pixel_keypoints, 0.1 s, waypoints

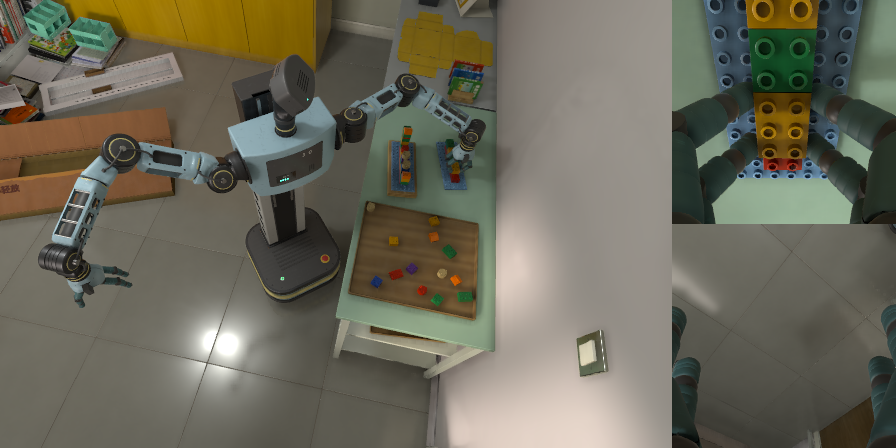R -679 190 1145, -5 48 88, 88 -39 27, 112, tips 19 -66 131, 19 66 131, -19 66 131, -19 -66 131. L 507 -242 1663, -6 48 87, 100 1 6, 25, tips 18 19 130, 19 -22 130, -19 -21 130, -19 20 130. Base. Camera 1358, 5 -48 -88

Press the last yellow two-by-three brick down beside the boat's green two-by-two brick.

R247573500245610499291581500 L627389507620417506613417507t500476489i500536481m500536481r500465480 B500500500
